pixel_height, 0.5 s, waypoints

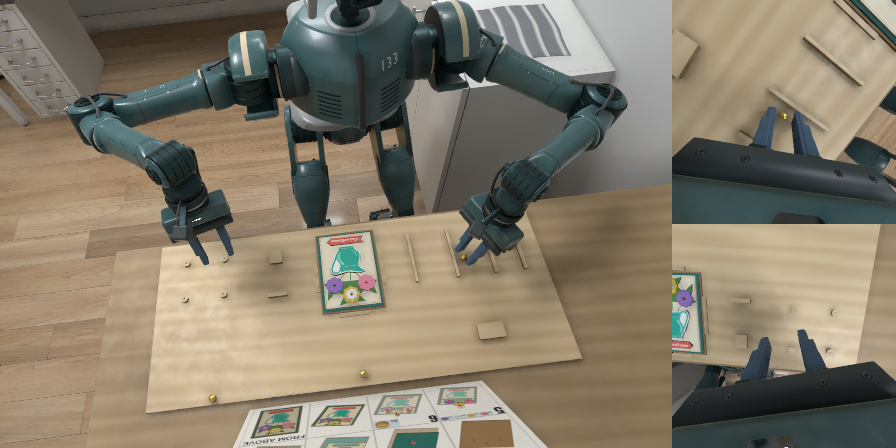R -268 747 380, 12 95 -28, -93 1 -37, 38. L 221 818 403, -30 94 -16, -49 0 87, 24. Base. Camera 851, -5 86 50, 100 5 0

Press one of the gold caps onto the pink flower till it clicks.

R216252105 L464254025 B500500500
